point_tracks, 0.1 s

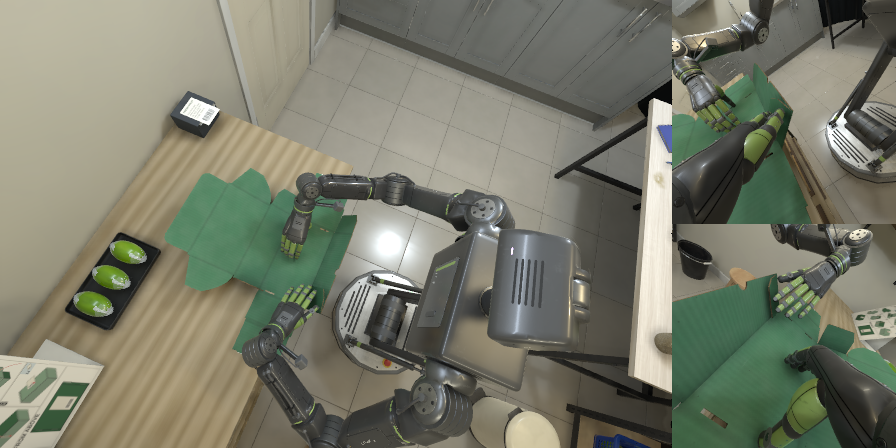R -118 54 1050, -11 34 93, -30 89 -36, 96, tips 16 -12 122, 21 106 124, 4 106 125, -13 107 122, -28 105 102. L -120 299 959, 2 39 92, -44 83 -34, 30, tips 55 -104 74, 26 -144 96, 4 -153 102, -18 -145 97, -40 -122 85. Base. Camera 1885, 9 -32 -94
0: (300.4, 227.5, 0.938)
1: (305.9, 223.8, 1.071)
2: (294.2, 254.9, 1.030)
3: (0.016, -0.012, 0.122)
4: (0.021, 0.106, 0.124)
5: (0.004, 0.106, 0.125)
6: (-0.013, 0.107, 0.122)
7: (-0.028, 0.105, 0.102)
10: (290.2, 315.2, 0.849)
11: (292.3, 327.4, 0.951)
12: (300.1, 312.2, 0.968)
13: (0.055, -0.104, 0.074)
14: (0.026, -0.144, 0.096)
15: (0.004, -0.153, 0.102)
16: (-0.018, -0.145, 0.097)
17: (-0.040, -0.122, 0.085)
base: (0.000, 0.000, 0.000)

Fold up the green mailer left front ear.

0: (300.7, 228.9, 0.953)
1: (306.6, 225.2, 1.084)
2: (295.8, 253.9, 1.049)
3: (0.016, -0.008, 0.123)
5: (0.003, 0.095, 0.128)
10: (292.5, 316.9, 0.813)
11: (294.3, 329.5, 0.914)
12: (302.4, 313.8, 0.932)
14: (0.027, -0.143, 0.097)
15: (0.005, -0.153, 0.102)
17: (-0.040, -0.122, 0.086)
